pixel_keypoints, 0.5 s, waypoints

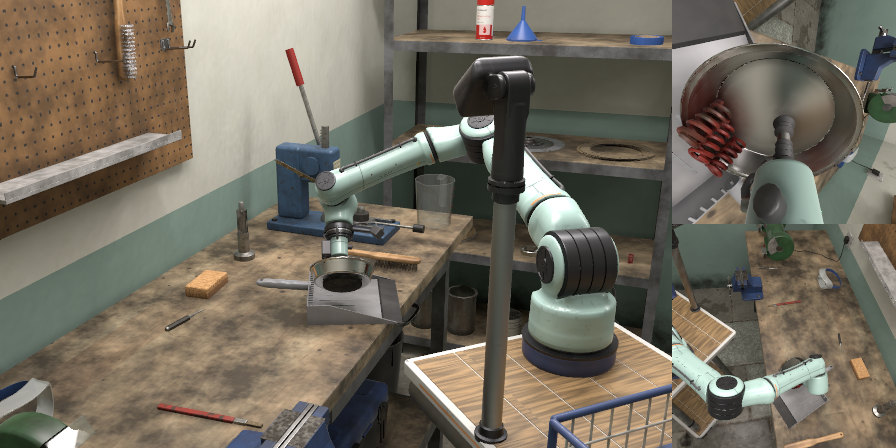R 9 125 1717, 1 91 -41, -1 -41 -91, 0. Camera 789, -2 -94 -34

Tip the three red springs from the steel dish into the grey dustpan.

R502518517503580497503571500
